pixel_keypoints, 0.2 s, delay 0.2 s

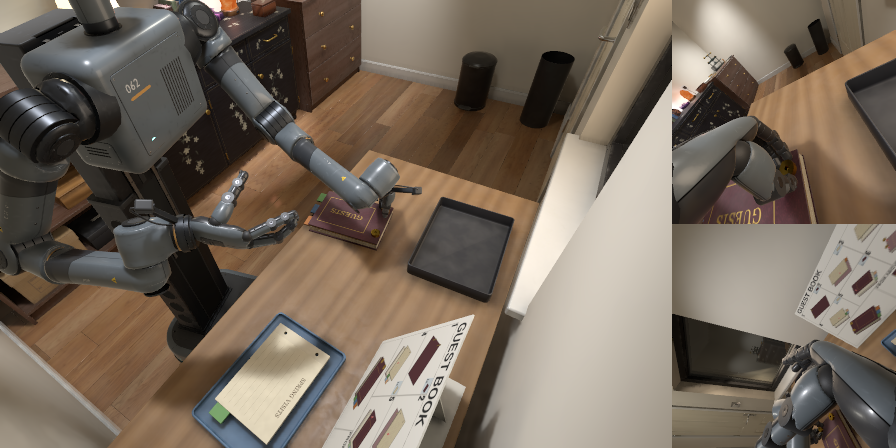R -124 -46 663, 64 -70 32, 76 64 -13, 96, tips 17 -13 122, 29 106 123, 6 107 125, -18 107 121. L 142 -43 1073, 5 71 70, -12 70 -71, 17, tips 17 -30 123, 25 -65 125, 6 -62 124, -14 -43 56. Camera 812, -5 -68 -73

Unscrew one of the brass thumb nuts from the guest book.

R380531500 L551425497545483497551469498t500506500i501494500m500493500r500500502
